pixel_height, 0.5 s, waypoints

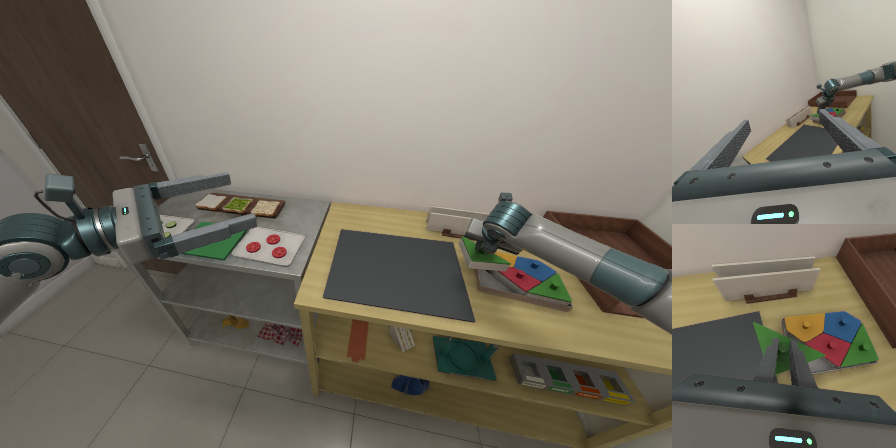R 461 529 559, 34 79 51, 83 1 -56, 20. L -183 237 379, 82 7 57, 56 13 -82, 128. Camera 669, 0 61 79, 100 0 0

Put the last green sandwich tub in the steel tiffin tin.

R503261107500522499481 L234198431500500500500
